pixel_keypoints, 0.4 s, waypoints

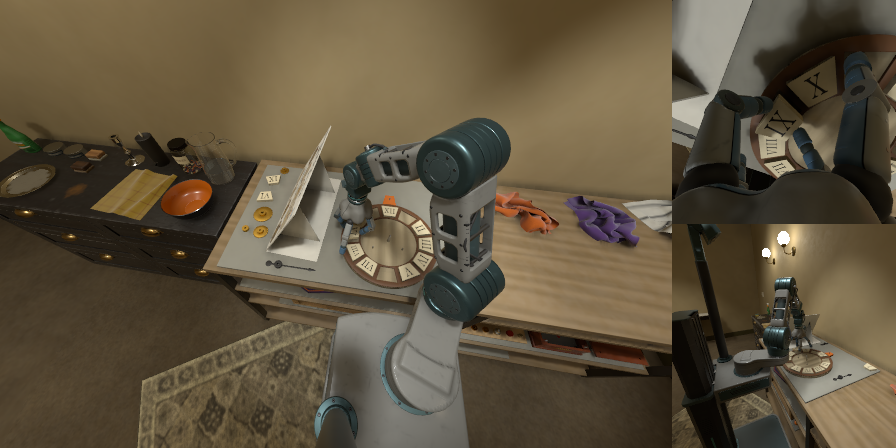R 64 14 809, 0 58 82, 91 34 -23, 45, tips 0 -33 157, 102 0 154, 0 32 157, -103 0 153. Base. Head 10 55. Camera 1558, 0 -57 -82

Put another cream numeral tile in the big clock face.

R520477519510505512523511518t500505499i500500500m500493498r500500500 B500500500
